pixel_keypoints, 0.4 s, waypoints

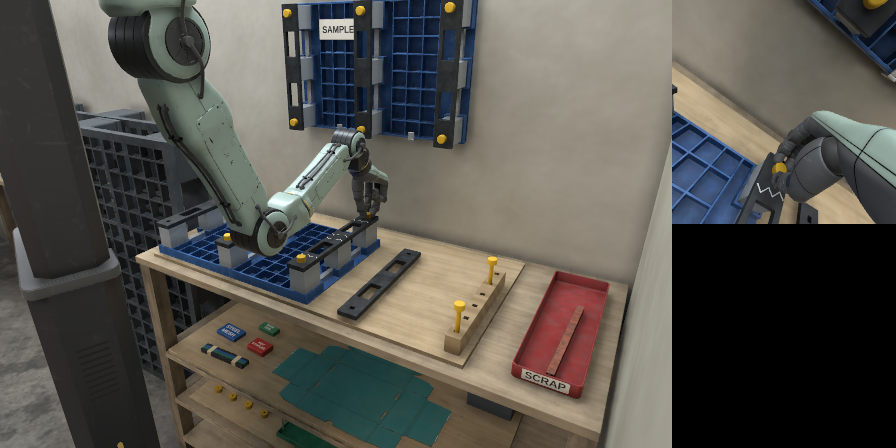R 89 -36 1378, 2 92 40, 57 -34 75, 11, tips 20 40 148, 31 71 150, 8 70 149, -13 50 71. Base. Camera 1447, -3 -92 -40

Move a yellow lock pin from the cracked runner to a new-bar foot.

R530409493528470496531466490t502521493i498488496m500490495r500501497 B500500500
